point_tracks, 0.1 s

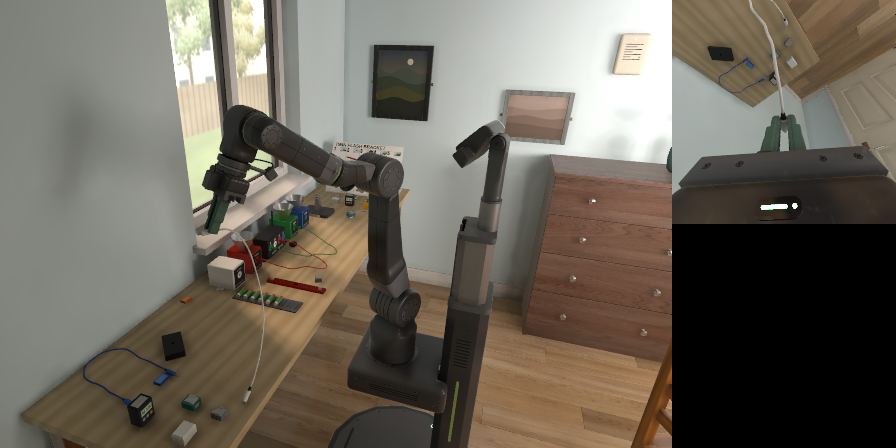R -262 5 947, -36 92 15, 57 34 -75, 10. Base. Camera 870, 1 -92 -40
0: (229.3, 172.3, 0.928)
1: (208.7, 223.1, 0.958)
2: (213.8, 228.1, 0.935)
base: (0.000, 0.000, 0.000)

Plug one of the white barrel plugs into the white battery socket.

0: (230.6, 160.6, 0.921)
1: (207.6, 212.1, 0.943)
2: (211.0, 215.3, 0.928)
